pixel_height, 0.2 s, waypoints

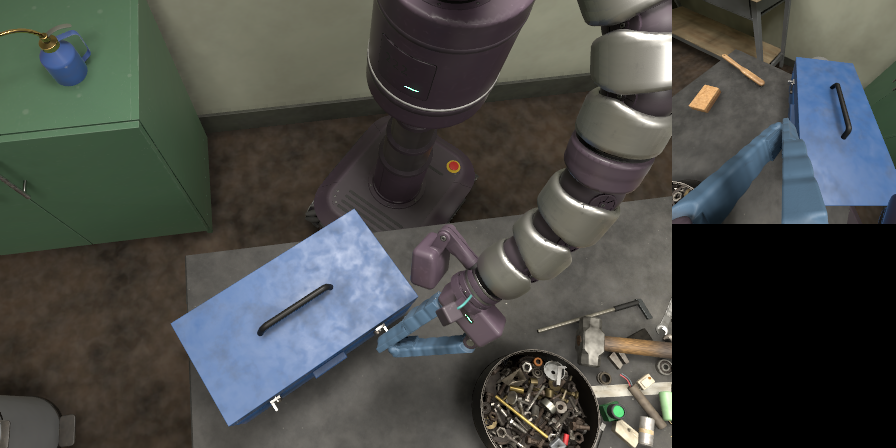R 95 886 106, -63 70 -35, -65 -23 72, 0. Camera 1134, 1 94 34, 100 -1 0

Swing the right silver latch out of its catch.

R389355205521472517500
